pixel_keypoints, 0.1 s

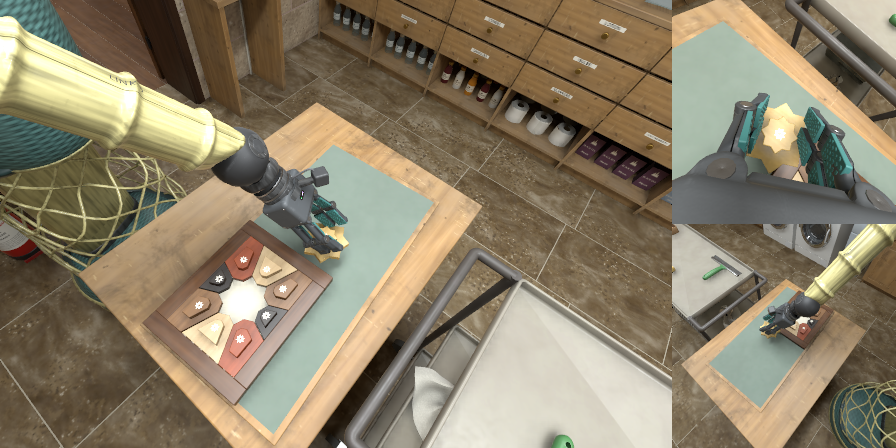R -12 17 650, 57 50 65, -15 84 -52, 48. Camera 676, 7 -52 -85

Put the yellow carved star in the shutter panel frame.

R425480470474512469467553475
